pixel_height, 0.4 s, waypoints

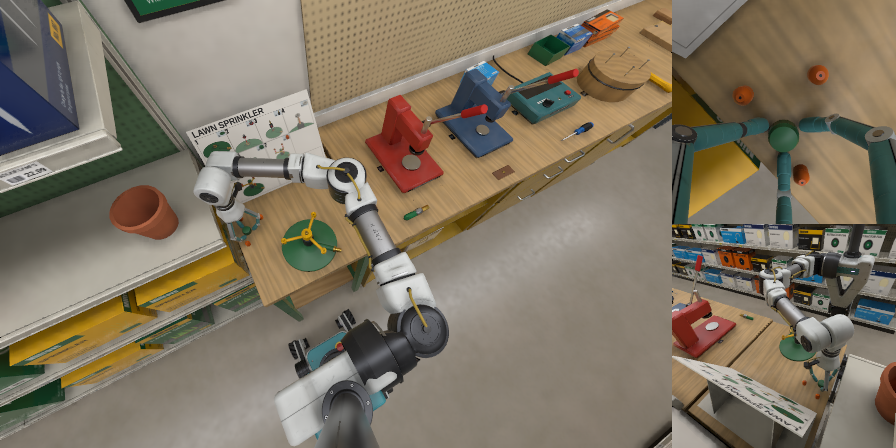R -327 889 388, 1 100 0, 76 0 -65, 36, tips 0 -25 200, 21 12 199, -21 12 200. Camera 902, 0 91 42, 100 0 0

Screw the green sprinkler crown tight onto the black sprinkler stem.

R246229013500500500492t500504500i497498500m505497499
